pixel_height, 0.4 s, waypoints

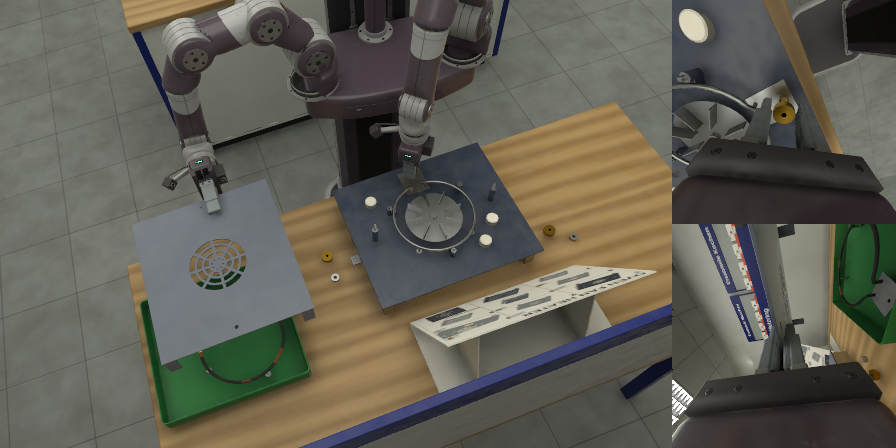R -343 1063 672, 33 -6 -94, 2 100 -5, 8. L 104 1168 844, 0 100 0, 32 0 95, 35. Base. Camera 1277, -6 86 51, 100 7 0

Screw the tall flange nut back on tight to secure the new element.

R214209217497500499492 L411166109501391500500 B500500500
